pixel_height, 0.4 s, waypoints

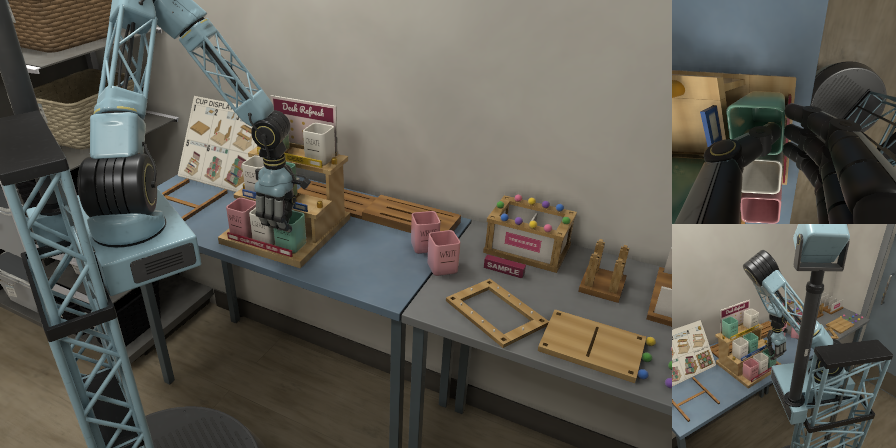R -186 888 1478, 1 100 0, -48 0 -88, 2, tips 0 -16 176, 30 9 178, 0 9 178, -30 9 178. Base. Camera 1020, -2 52 85, 100 3 0

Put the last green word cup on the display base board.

R280220131500500500522t500488499i500512500m500512500r500512500 B500500500
